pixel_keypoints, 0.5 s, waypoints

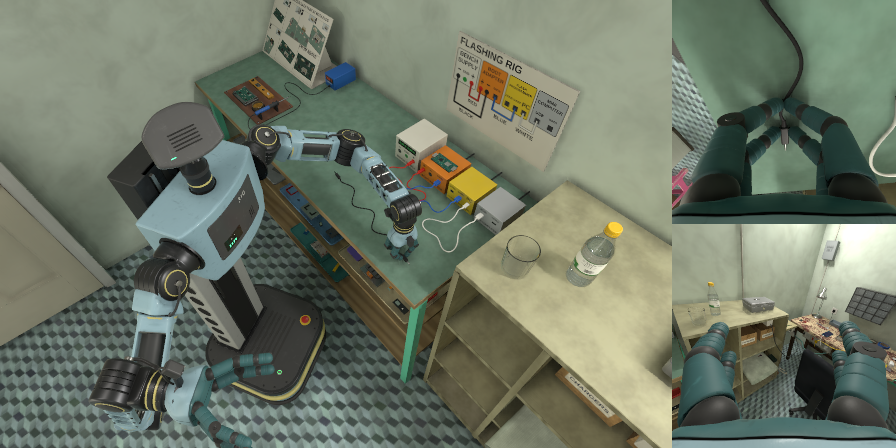R -124 276 664, 99 9 -7, -12 68 -73, 112, tips 19 -66 131, 19 66 131, -19 66 131, -19 -66 131. L 202 85 1351, 5 57 82, 88 -41 23, 0, tips 19 7 132, 19 -8 132, -19 -11 131, -19 13 132. Base. Camera 1157, -7 -60 -80

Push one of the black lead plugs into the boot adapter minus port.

R345750500i500500500m500500500 L566502493565533494560537494t500483492i500523489m500520490r500477489 B500500500
